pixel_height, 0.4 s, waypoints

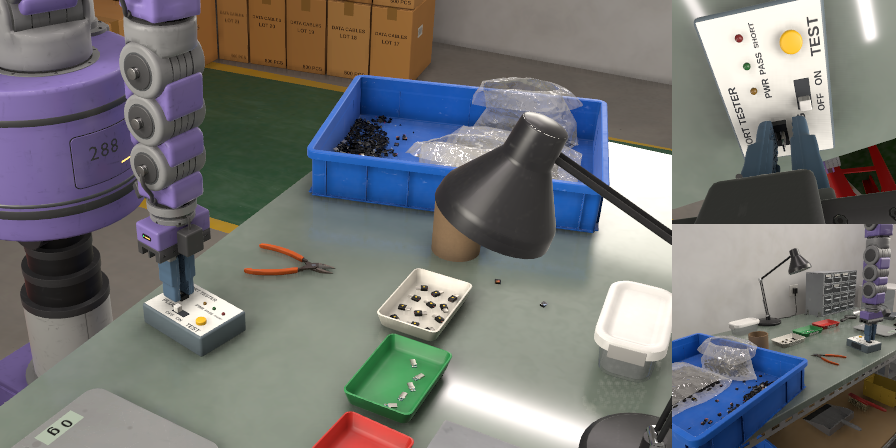R -220 741 1104, -1 100 0, -66 0 -76, 16. Base. Camera 798, 1 49 87, 100 -2 0

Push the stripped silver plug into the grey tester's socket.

R180283064500500500500
